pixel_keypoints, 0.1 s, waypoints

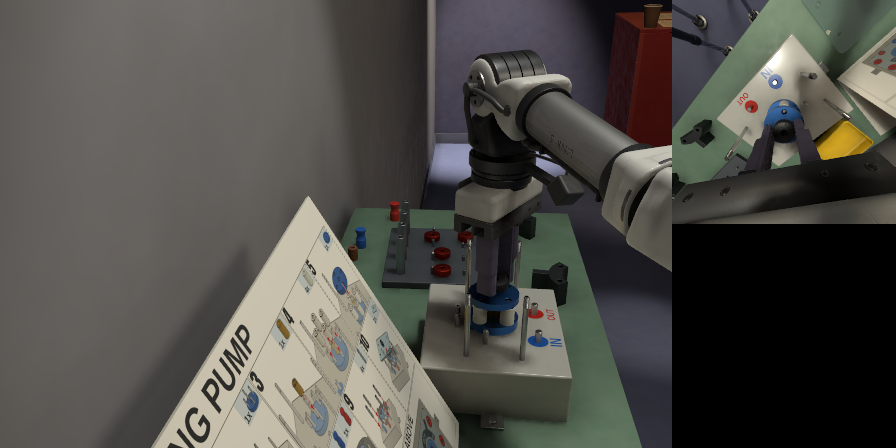R 184 62 771, 5 91 40, -67 33 -66, 28. Base. Camera 1348, -5 -91 -40

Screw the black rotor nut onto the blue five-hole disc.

R662434502674570498637591505 B500500500
